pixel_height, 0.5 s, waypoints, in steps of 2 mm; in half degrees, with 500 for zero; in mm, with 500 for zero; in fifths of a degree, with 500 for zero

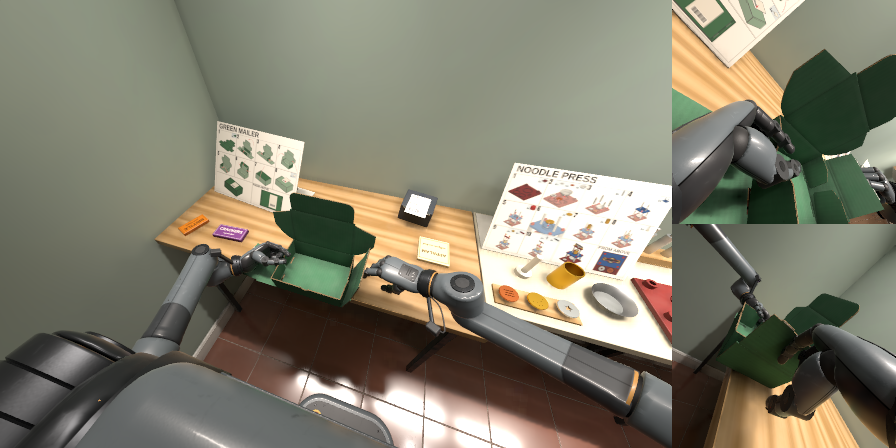R 111 562 312, -34 88 34, -76 -47 45, 30, tips 17 14 123, 26 78 125, 6 44 75, -13 40 67. L -160 587 405, 96 -2 -27, -27 -17 -95, 5, tips 22 -27 124, 24 -54 125, 6 -44 75, -13 -40 67. Head 18 47. Camera 1452, 0 73 68, 100 0 0

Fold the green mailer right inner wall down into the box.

R375279445500500500501t500500500i500500499m500500501r500500499 L284257431502500499495t496490500i500504500m500500500r500500500
